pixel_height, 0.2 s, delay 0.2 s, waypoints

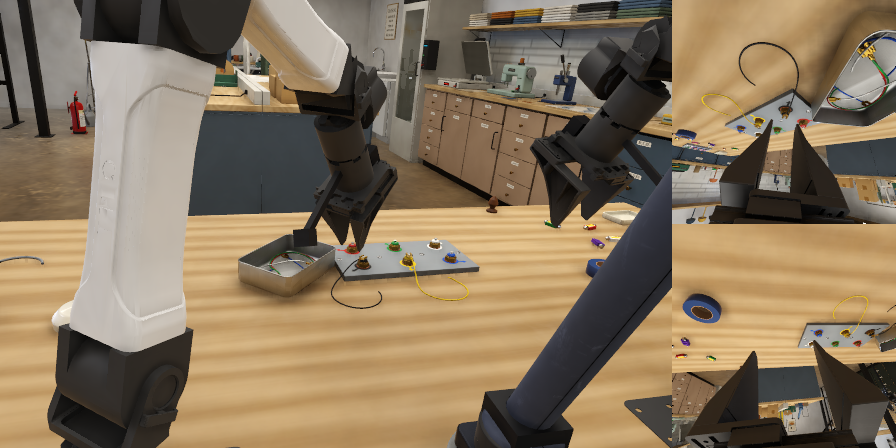R 365 207 645, -24 88 41, -85 1 -52, 73. L 39 264 637, 29 84 45, -81 -3 59, 29. Camera 338, 2 35 94, 100 -6 0

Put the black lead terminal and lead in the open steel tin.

R573215131500500500500 L353248059500500500500
